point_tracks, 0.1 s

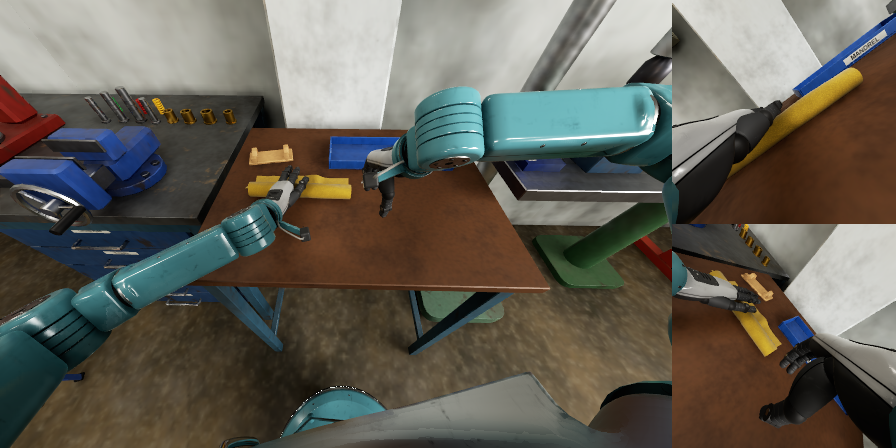R 83 -55 461, 0 63 78, -24 -76 61, 62, tips 15 8 124, 21 85 125, 4 85 125. L -109 -44 591, 13 24 96, 2 97 -25, 30, tips 55 -103 75, 27 -144 97, 5 -153 102. Base. Camera 1269, 0 -63 -78
0: (385.6, 143.6, 0.367)
1: (382.7, 210.8, 0.436)
2: (368.7, 183.3, 0.486)
3: (0.015, 0.008, 0.124)
4: (0.021, 0.085, 0.125)
5: (0.004, 0.085, 0.125)
10: (276.6, 188.5, 0.476)
11: (293.5, 215.5, 0.585)
12: (294.0, 197.5, 0.597)
13: (0.055, -0.103, 0.075)
14: (0.027, -0.144, 0.097)
15: (0.005, -0.153, 0.102)
base: (0.000, 0.000, 0.000)

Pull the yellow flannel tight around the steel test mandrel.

0: (385.6, 143.7, 0.368)
1: (382.7, 210.8, 0.436)
2: (368.7, 183.4, 0.486)
5: (0.004, 0.086, 0.125)
10: (277.6, 194.1, 0.483)
11: (294.0, 219.6, 0.593)
12: (294.5, 202.0, 0.605)
13: (0.055, -0.104, 0.075)
14: (0.027, -0.143, 0.098)
